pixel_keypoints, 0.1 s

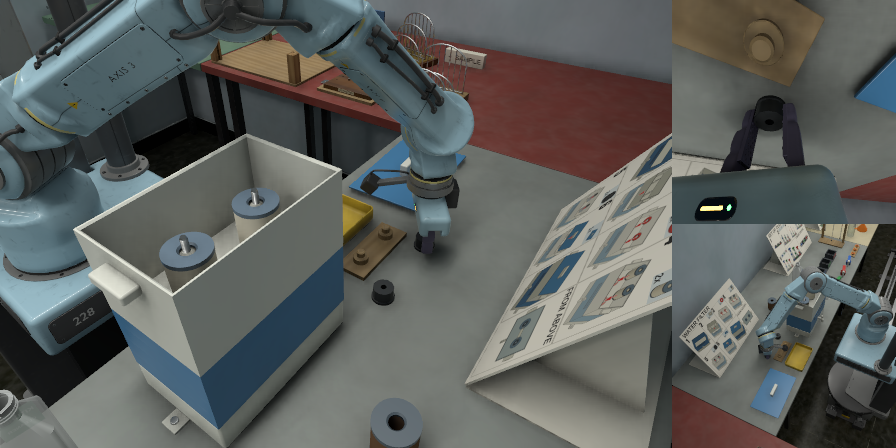R 145 14 774, 3 78 62, 2 -62 78, 28. Camera 516, -2 -78 -63

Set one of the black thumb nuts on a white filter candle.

R594410492589516498585493488
